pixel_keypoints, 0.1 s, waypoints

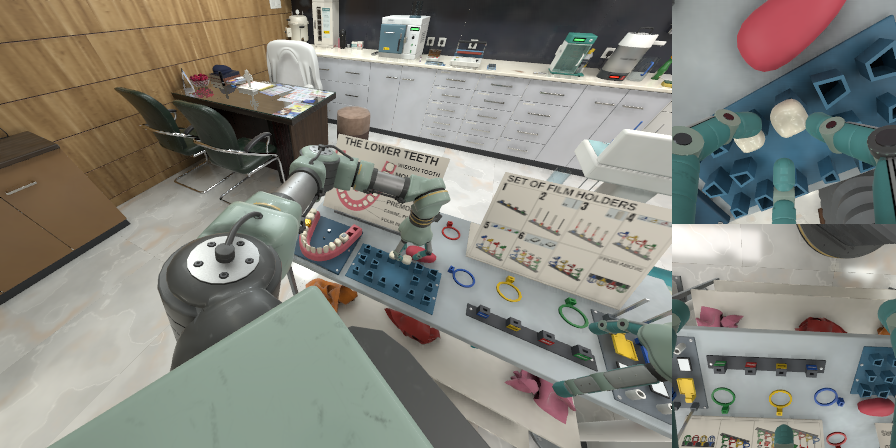R 404 228 322, 0 69 72, -58 -59 57, 142, tips 0 -82 147, 71 41 147, -71 41 147. L 228 94 719, -1 69 72, 89 33 -31, 39, tips 0 27 146, 24 -14 146, -24 -14 147. Base. Head 54 46. Camera 647, 0 -69 -72

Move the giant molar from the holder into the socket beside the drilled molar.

R870703500858831500715662500 L578514527580555521560544526t500500500i500500500m500500500 B500500499
